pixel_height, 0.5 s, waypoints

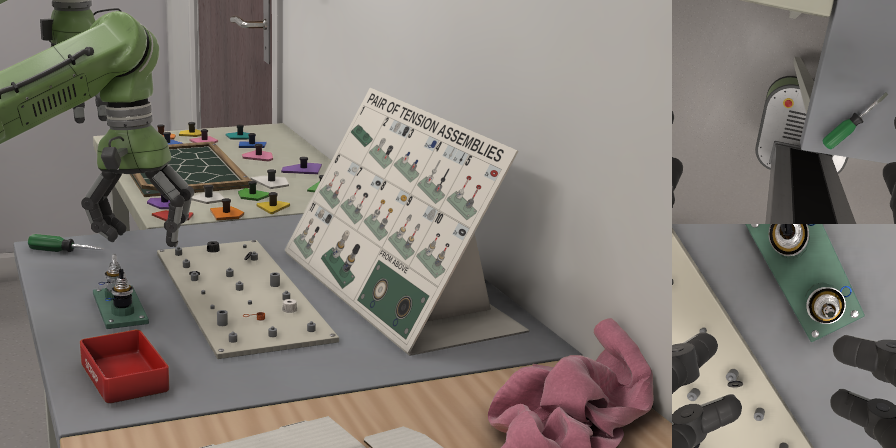R -256 500 1403, 7 100 -6, -99 8 15, 66, tips 19 -47 146, 18 35 137, -18 36 138, -18 -34 135. L -401 386 1689, -1 100 0, 48 0 -88, 126, tips 18 74 147, 18 -74 147, -18 -74 147, -18 74 147. Base. Camera 587, 1 32 95, 100 -2 0

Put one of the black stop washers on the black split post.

R159230088472491502463t500522485i500484494m500483493r500517496 B500500500
